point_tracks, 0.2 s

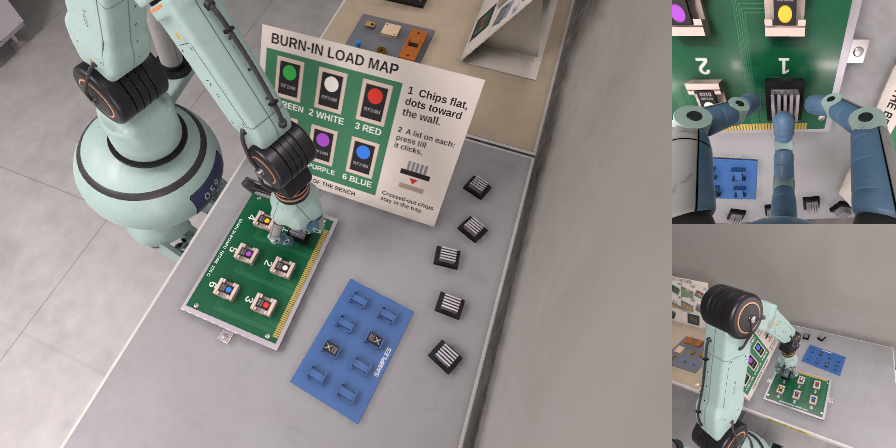R -64 11 837, 5 44 90, 79 -56 24, 33, tips 0 -34 147, 27 16 147, 8 -4 131. Camera 790, -4 -47 -88
0: (293.8, 198.2, 0.730)
1: (291.1, 236.3, 0.831)
2: (313.1, 220.8, 0.844)
3: (0.000, -0.034, 0.147)
4: (0.027, 0.016, 0.147)
5: (0.008, -0.004, 0.131)

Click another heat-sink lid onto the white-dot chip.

0: (293.8, 198.2, 0.730)
1: (290.6, 236.6, 0.831)
2: (313.6, 220.5, 0.844)
3: (0.000, -0.034, 0.146)
4: (0.030, 0.017, 0.147)
5: (0.008, -0.005, 0.130)
